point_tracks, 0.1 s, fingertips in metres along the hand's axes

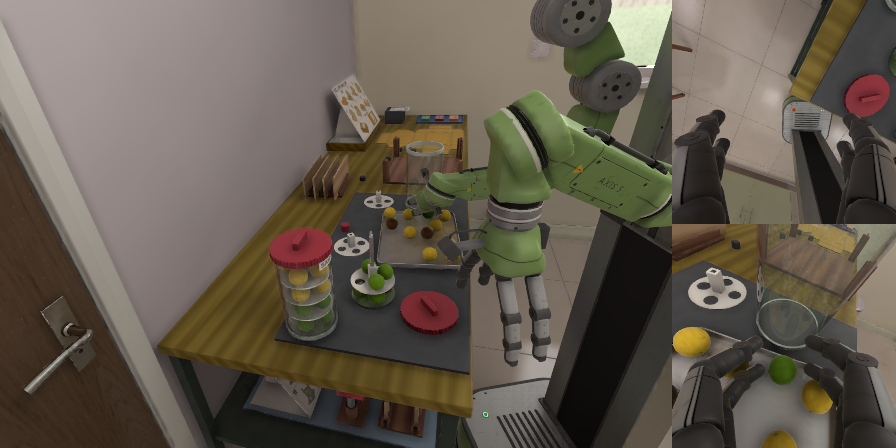R 294 -64 1214, 8 10 99, 95 -32 -5, 46, tips 18 -31 147, 18 31 147, -18 31 146, -18 -32 146. L 226 124 529, 8 86 50, -13 -48 87, 126, tips 18 74 147, 18 -74 147, -18 -74 147, -18 74 147. Base. Camera 632, -8 -86 -50
0: (432.3, 196.8, 1.095)
1: (416.1, 206.5, 1.216)
2: (435.7, 200.0, 1.212)
3 thumb: (0.018, -0.031, 0.147)
4 index: (0.018, 0.031, 0.147)
5 middle: (-0.018, 0.031, 0.146)
6 ring: (-0.018, -0.032, 0.146)
10: (507.4, 239.0, 0.469)
11: (472.0, 279.1, 0.592)
12: (524.3, 351.3, 0.466)
13 thumb: (0.018, 0.074, 0.147)
14 index: (0.018, -0.074, 0.147)
15 middle: (-0.018, -0.074, 0.147)
16 ring: (-0.018, 0.074, 0.147)
base: (0.000, 0.000, 0.000)

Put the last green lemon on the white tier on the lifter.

0: (431.9, 199.5, 1.105)
1: (415.8, 209.0, 1.225)
2: (435.3, 202.4, 1.222)
5 middle: (-0.018, 0.031, 0.147)
6 ring: (-0.018, -0.031, 0.147)
10: (507.3, 239.1, 0.469)
11: (471.9, 279.1, 0.592)
12: (524.2, 351.3, 0.466)
